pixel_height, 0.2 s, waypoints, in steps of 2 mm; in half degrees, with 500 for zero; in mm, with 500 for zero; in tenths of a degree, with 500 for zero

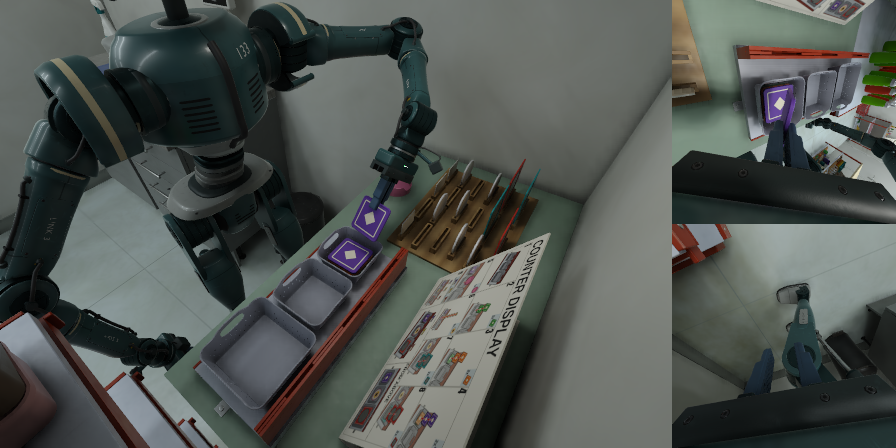R -446 943 404, 23 91 34, -71 -8 69, 30. L 78 517 572, -44 79 -43, -65 -61 -46, 5. Base. Camera 1509, -2 71 70, 100 3 0

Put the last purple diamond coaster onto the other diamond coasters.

L361212495498485510495 B500500500
